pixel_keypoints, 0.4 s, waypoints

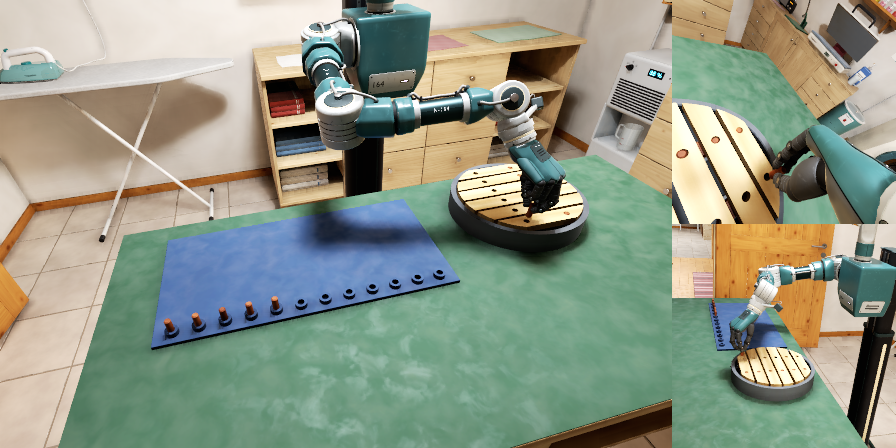R 415 -43 813, 4 79 61, 64 45 -62, 4, tips 15 36 124, 24 54 126, 6 56 125, -10 41 61, -22 40 55. Base. Camera 586, -4 -79 -61

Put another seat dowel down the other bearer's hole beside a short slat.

R711397507689471504698476508t500505498i499498498m500497499r500500500l501500500 B499500500
